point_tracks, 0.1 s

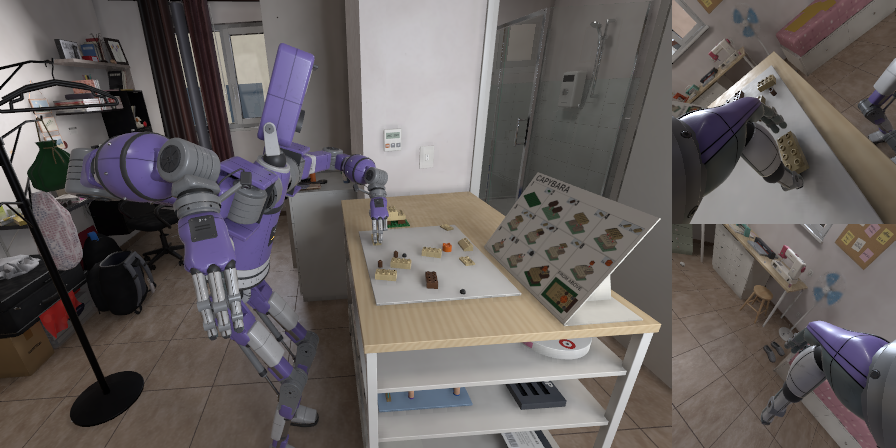R -161 119 497, 6 93 37, 38 32 -87, 96, tips 15 -12 123, 21 106 124, 4 106 125, -13 107 122. L 152 40 1244, 6 92 38, -1 -38 93, 79, tips 15 0 124, 24 -94 125, 7 -94 125, -10 -41 66. Base. Camera 553, -6 -92 -38
0: (212.4, 228.9, 0.453)
1: (224.9, 283.3, 0.548)
2: (232.6, 324.4, 0.447)
3: (0.015, -0.012, 0.123)
4: (0.021, 0.106, 0.124)
5: (0.004, 0.106, 0.125)
6: (-0.013, 0.107, 0.122)
10: (374.8, 203.6, 1.198)
11: (373.7, 228.4, 1.289)
12: (376.9, 239.1, 1.198)
13: (0.015, 0.000, 0.124)
14: (0.024, -0.094, 0.125)
15: (0.007, -0.094, 0.125)
16: (-0.010, -0.041, 0.066)
base: (0.000, 0.000, 0.000)

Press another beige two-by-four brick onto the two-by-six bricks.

10: (374.8, 205.5, 1.203)
11: (373.8, 230.2, 1.294)
12: (376.7, 240.9, 1.202)
14: (0.024, -0.095, 0.125)
